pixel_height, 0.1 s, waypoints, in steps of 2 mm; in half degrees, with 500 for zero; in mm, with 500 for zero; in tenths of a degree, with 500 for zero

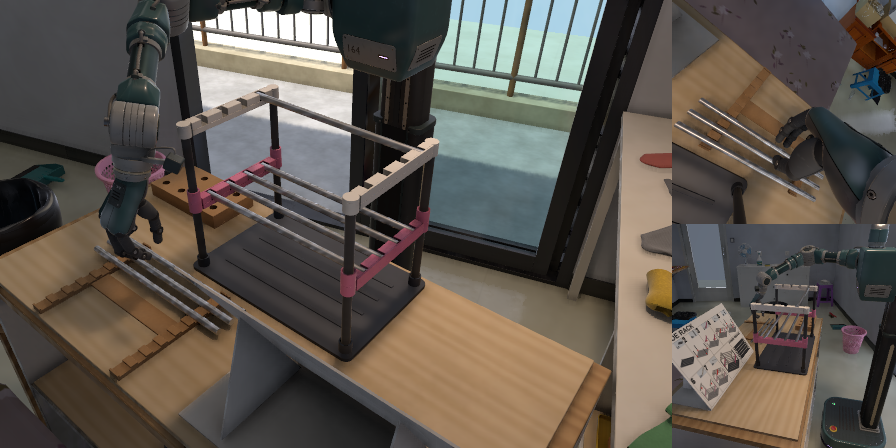R -323 625 809, 22 93 28, -57 36 -74, 19, tips 15 30 124, 24 64 125, 6 63 125, -10 40 66, -21 39 60. Base. Camera 1536, 1 58 82, 100 -2 0

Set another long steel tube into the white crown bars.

R143265432501500500501t500500500i500499500m500499500r500500499l500500500 B500500500
